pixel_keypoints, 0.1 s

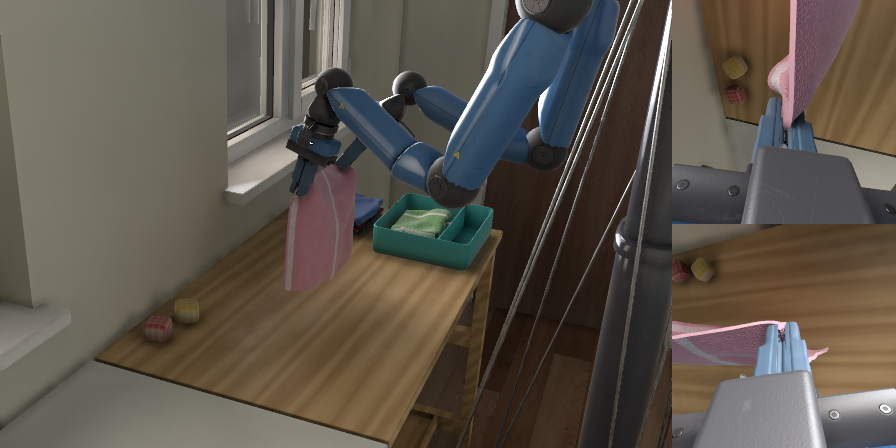R 19 -142 1814, -64 70 31, 28 -17 95, 4. L -75 -74 1635, -32 87 38, 82 45 -34, 7. Base. Camera 875, 4 -92 -39

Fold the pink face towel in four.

R542348500506407502509405498 L481366500467448501459442499 B500500500
